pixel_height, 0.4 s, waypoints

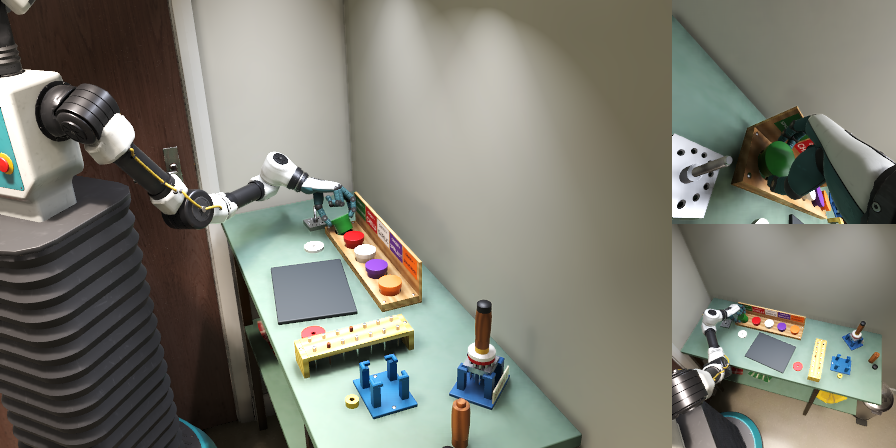R -36 814 1626, 36 87 -35, 93 -31 19, 48, tips 15 14 124, 24 77 125, 6 76 125, -9 40 59, -21 39 54. Base. Camera 873, -3 46 89, 100 6 0

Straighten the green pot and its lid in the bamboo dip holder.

R341215064521528509485t502523496i499487498m500489497r499502498l500502497 B500500500
